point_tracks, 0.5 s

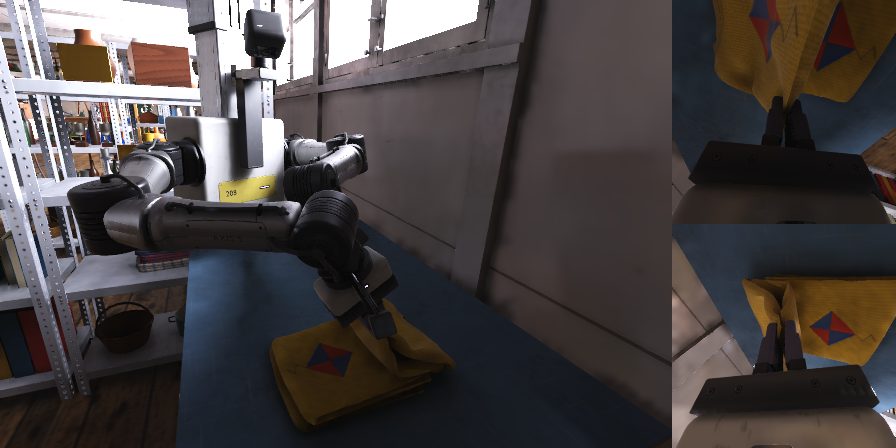R 56 142 480, 39 78 48, -80 55 -24, 7. L -8 97 607, 19 93 31, -88 31 -37, 8. Base. Camera 437, 3 -95 -31
0: (342.1, 260.0, 0.422)
1: (380.3, 313.9, 0.483)
2: (365.9, 325.5, 0.477)
10: (316.9, 214.4, 0.571)
11: (323.9, 277.8, 0.602)
12: (337.0, 272.4, 0.613)
base: (0.000, 0.000, 0.000)

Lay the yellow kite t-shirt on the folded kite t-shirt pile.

0: (328.6, 274.7, 0.419)
1: (369.4, 326.1, 0.481)
2: (355.3, 337.7, 0.475)
10: (308.1, 223.4, 0.569)
11: (315.7, 286.6, 0.600)
12: (328.1, 281.6, 0.610)
